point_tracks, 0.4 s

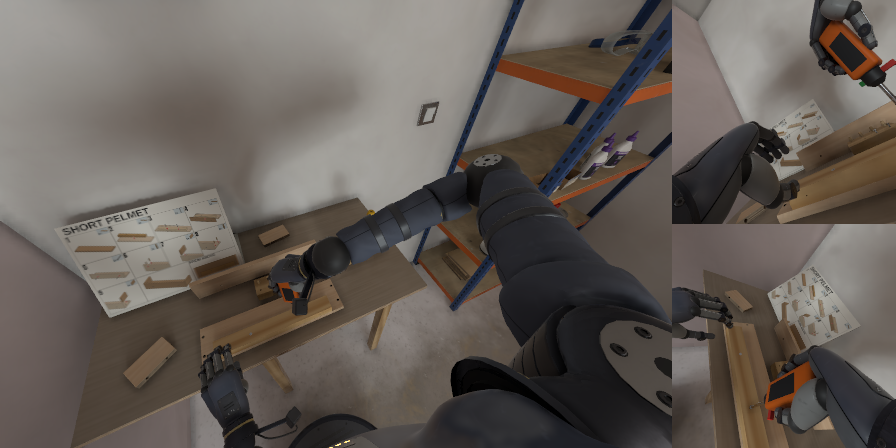R -117 174 612, -3 68 73, -94 -27 22, 35, tips 5 21 123, 22 69 125, 5 74 125, -12 76 122, -27 69 109. L -257 329 597, -40 -16 90, 34 89 31, 40, tips 15 -19 124, 21 -74 125, 4 -75 125, -12 -75 122, -28 -77 109. Base. Camera 1603, 0 -69 -72
0: (282.1, 265.9, 0.524)
1: (298.4, 295.8, 0.606)
2: (278.6, 288.5, 0.618)
3: (0.005, 0.021, 0.123)
4: (0.022, 0.069, 0.125)
5: (0.005, 0.074, 0.125)
6: (-0.012, 0.076, 0.122)
7: (-0.027, 0.069, 0.109)
10: (231.2, 396.1, 0.489)
11: (235.9, 365.6, 0.606)
12: (224.3, 348.1, 0.588)
13: (0.015, -0.019, 0.124)
14: (0.021, -0.074, 0.125)
15: (0.004, -0.075, 0.125)
16: (-0.012, -0.075, 0.122)
17: (-0.028, -0.077, 0.109)
base: (0.000, 0.000, 0.000)

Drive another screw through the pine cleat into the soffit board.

0: (283.7, 268.0, 0.534)
1: (297.0, 296.7, 0.616)
2: (282.9, 291.3, 0.626)
3: (0.017, 0.056, 0.112)
4: (0.020, 0.053, 0.120)
5: (0.005, 0.062, 0.122)
6: (-0.012, 0.072, 0.121)
10: (231.1, 395.3, 0.490)
11: (235.8, 365.2, 0.608)
12: (224.3, 347.5, 0.589)
